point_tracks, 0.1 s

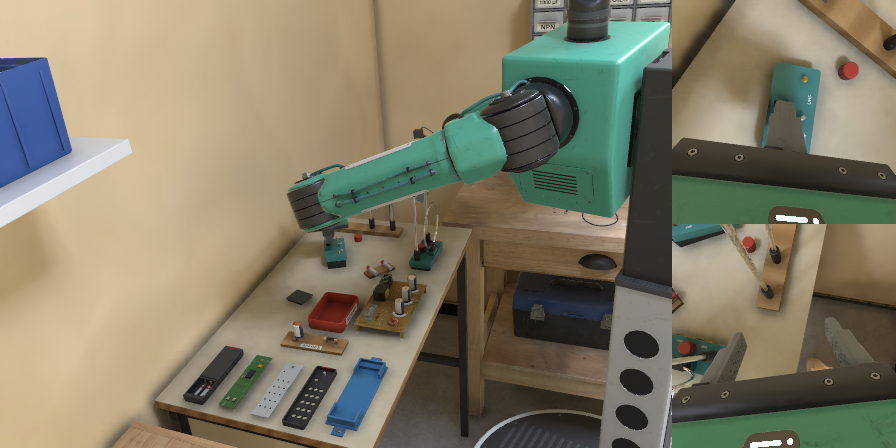R 243 -97 1833, -46 78 42, 4 -46 89, 88. L -18 41 1771, 7 57 82, 99 -12 0, 0. Base. Camera 887, -11 -89 -45
0: (440.8, 155.1, 1.782)
1: (420.4, 197.2, 1.785)
2: (417.5, 182.0, 1.880)
10: (325.0, 212.5, 1.673)
11: (332.0, 237.1, 1.771)
12: (324.9, 237.9, 1.771)
base: (0.000, 0.000, 0.000)

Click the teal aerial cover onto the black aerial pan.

10: (325.2, 213.9, 1.675)
11: (332.2, 238.3, 1.774)
12: (325.1, 239.2, 1.773)
